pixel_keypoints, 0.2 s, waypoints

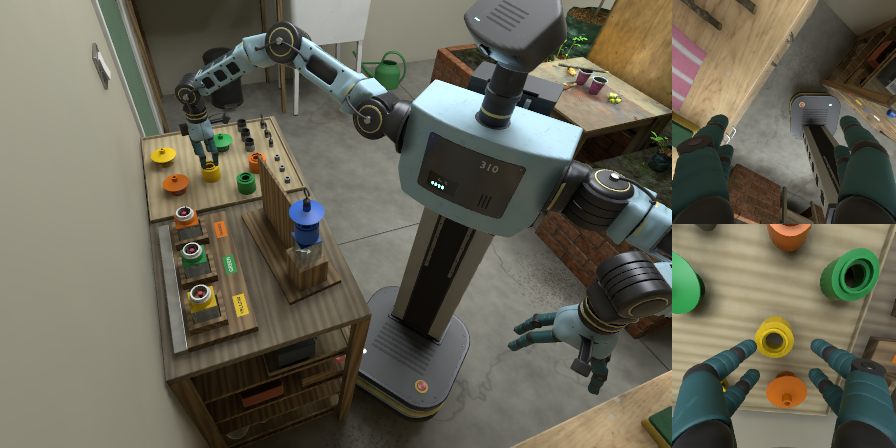R -397 -207 1227, -5 68 73, 48 66 -58, 55, tips 18 -36 131, 19 36 131, -19 36 131, -19 -36 131. L 377 228 687, -5 67 74, -84 -43 33, 112, tips 19 66 131, 19 -66 131, -19 -66 131, -19 66 131. Base. Camera 1708, 5 -67 -74

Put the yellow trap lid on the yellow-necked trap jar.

R364349516368388517376410514t500501500i500501500m500499500r500500500 L754645500 B500500500
